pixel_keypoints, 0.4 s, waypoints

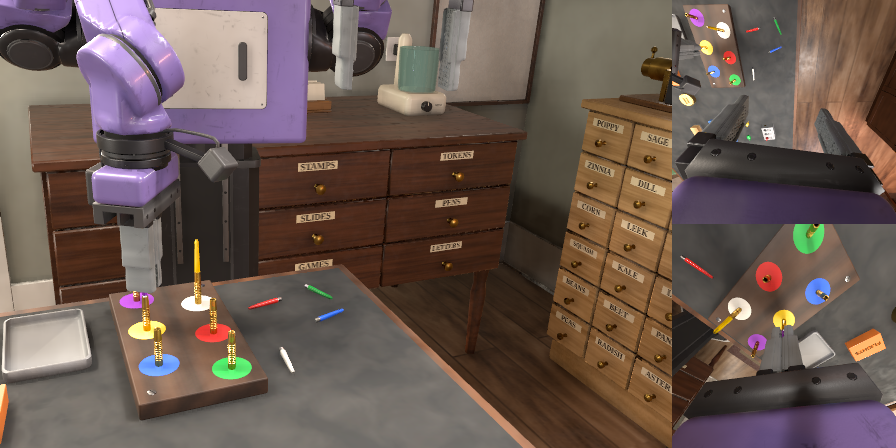R -197 54 668, -5 93 36, -13 35 -93, 4. L 59 -142 624, -5 93 36, 97 -3 23, 94. Camera 1179, 5 -93 -36

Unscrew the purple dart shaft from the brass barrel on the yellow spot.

R303409501304572494314582508 L571107500
